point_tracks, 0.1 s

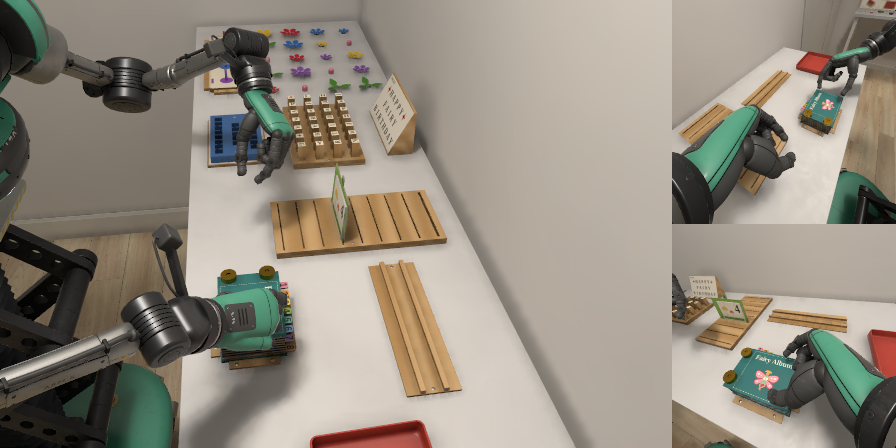R -122 119 866, -15 17 97, 98 -11 17, 39, tips 15 10 124, 15 84 125, 6 44 74, -10 40 66, -22 39 60. L -142 -86 1032, -35 92 17, -84 -39 38, 10, tips 15 -29 123, 16 -65 124, 6 -43 73, -10 -40 65, -21 -39 59. Base. Camera 719, 2 -78 -62
0: (249.8, 303.9, 0.749)
1: (227.0, 310.3, 0.861)
2: (269.2, 304.5, 0.871)
3: (0.015, 0.010, 0.124)
4: (0.015, 0.084, 0.125)
5: (0.006, 0.044, 0.074)
6: (-0.010, 0.040, 0.066)
7: (-0.022, 0.039, 0.060)
10: (274.5, 103.7, 1.011)
11: (243.5, 168.6, 1.038)
12: (257.4, 175.1, 1.026)
13: (0.015, -0.029, 0.123)
14: (0.016, -0.065, 0.124)
15: (0.006, -0.043, 0.073)
16: (-0.010, -0.040, 0.065)
17: (-0.021, -0.039, 0.059)
base: (0.000, 0.000, 0.000)

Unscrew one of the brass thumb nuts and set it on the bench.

0: (249.7, 303.1, 0.749)
1: (226.7, 309.7, 0.861)
2: (269.0, 304.0, 0.871)
3: (0.015, 0.009, 0.124)
6: (-0.010, 0.039, 0.066)
7: (-0.021, 0.039, 0.059)
10: (286.6, 131.6, 0.986)
11: (247.9, 194.6, 1.009)
12: (265.7, 204.4, 0.991)
13: (0.015, -0.022, 0.124)
14: (0.015, -0.071, 0.125)
15: (0.006, -0.043, 0.074)
16: (-0.010, -0.040, 0.066)
